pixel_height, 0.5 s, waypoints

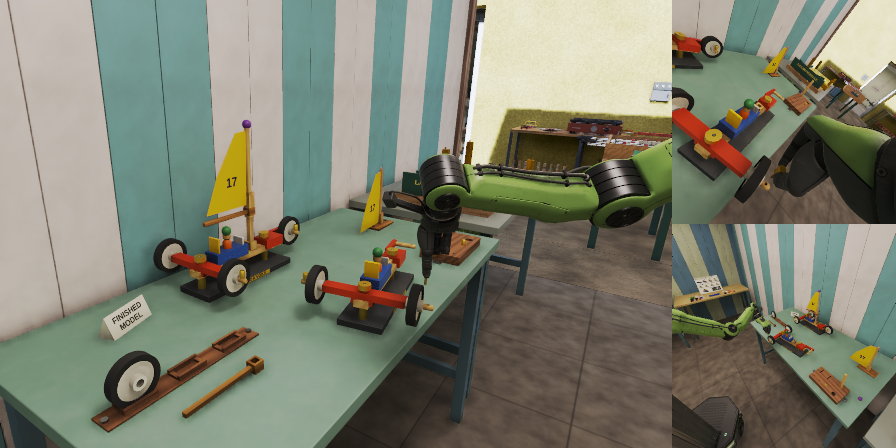R 185 332 776, 1 100 4, 27 -4 96, 2, tips 15 35 124, 16 58 125, 7 45 63, -10 44 56. Base. Camera 493, 1 31 95, 100 -3 0

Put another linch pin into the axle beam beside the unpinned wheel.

R430282126500510499498t501508498i501492497m500500500r500500500 B500500500
